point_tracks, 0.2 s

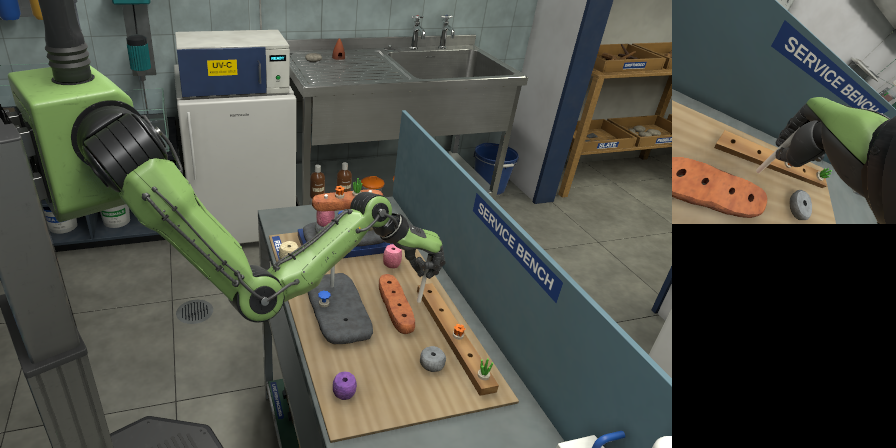R 198 104 1242, 14 82 55, 98 -18 2, 2, tips 14 39 124, 21 57 127, 4 55 126, -10 33 67. Base. Camera 1767, 4 -84 -54
0: (420.5, 225.6, 1.176)
1: (418.4, 270.2, 1.242)
2: (428.0, 268.5, 1.242)
3: (0.014, 0.039, 0.124)
4: (0.021, 0.057, 0.127)
5: (0.004, 0.055, 0.126)
6: (-0.010, 0.033, 0.067)
base: (0.000, 0.000, 0.000)

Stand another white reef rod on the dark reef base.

0: (396.4, 227.1, 1.165)
1: (396.0, 271.8, 1.232)
2: (404.8, 270.2, 1.232)
3: (0.014, 0.045, 0.123)
4: (0.020, 0.053, 0.126)
5: (0.004, 0.054, 0.125)
6: (-0.009, 0.033, 0.066)
